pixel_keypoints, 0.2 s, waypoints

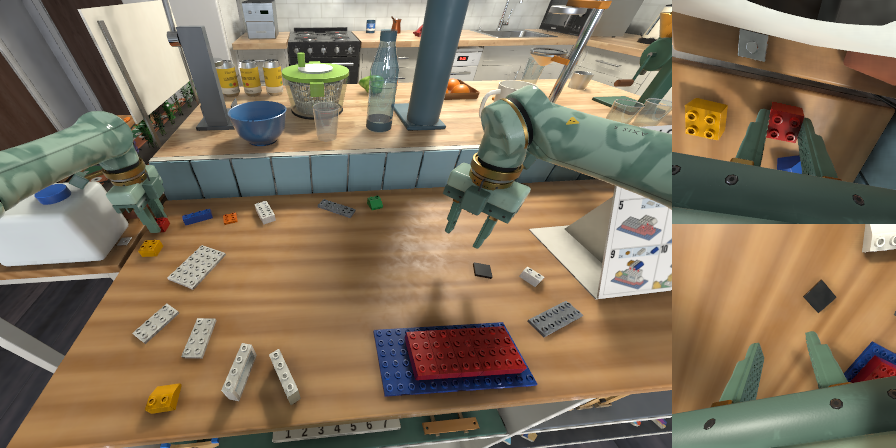R 243 18 501, -1 74 67, 70 48 -53, 45. L -421 -5 625, 0 74 67, -7 -67 74, 30. Base. Head 10 42. Camera 436, 0 -74 -67

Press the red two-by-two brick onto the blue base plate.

R651431500 L296431501325487495318504507 B500500500
